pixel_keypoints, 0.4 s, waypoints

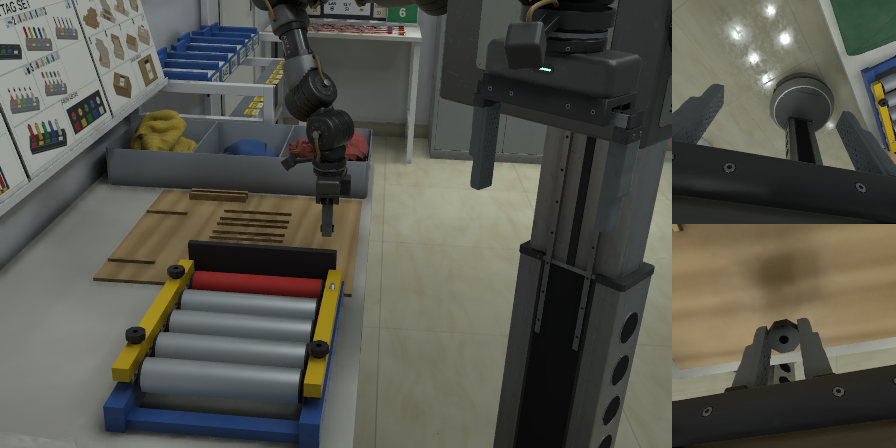R -18 7 1572, -3 92 40, 3 -39 92, 27. L 171 -26 632, -3 92 39, -68 -31 66, 110. Base. Camera 691, 3 -92 -39

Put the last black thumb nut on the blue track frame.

R484391462484479471482474455 L725237499 B500500500
